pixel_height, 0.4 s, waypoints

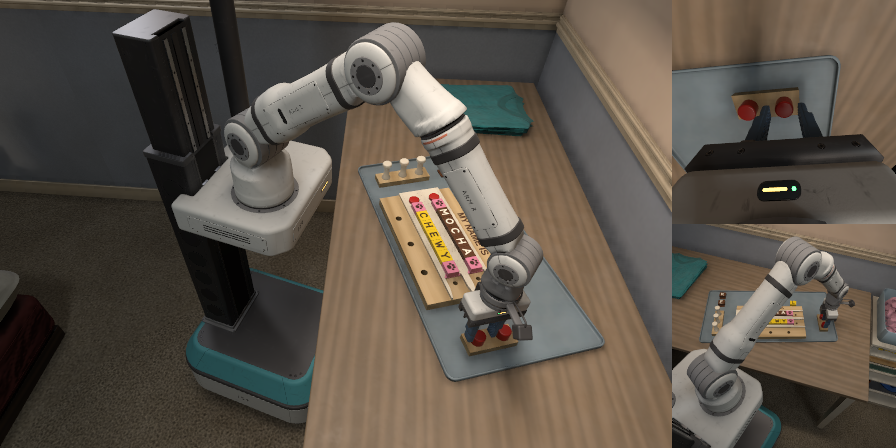R 292 773 460, 0 100 0, -97 0 -23, 39. Base. Camera 826, 0 71 70, 100 -1 0

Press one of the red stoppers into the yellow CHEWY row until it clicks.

R479334043500500500476 B500500500
